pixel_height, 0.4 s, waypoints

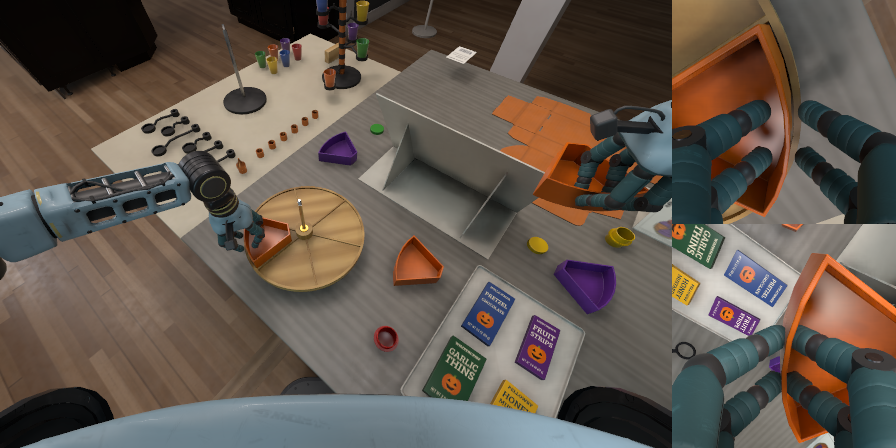R 361 308 243, -1 100 0, 11 0 99, 0, tips 19 -4 130, 19 9 130, -19 6 130, -19 -7 130. L -213 584 336, 6 100 1, -96 6 -26, 17, tips 19 17 131, 19 -16 131, -19 -16 131, -19 16 131. Base. Head 0 57. Camera 657, 0 84 54, 100 0 0

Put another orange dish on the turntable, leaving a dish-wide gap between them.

R528211308501478500500t500526483i501459463m500457452r501538469 L234224140501505501499t500500500i500500500m500500500r500500500 B500500500 E500500
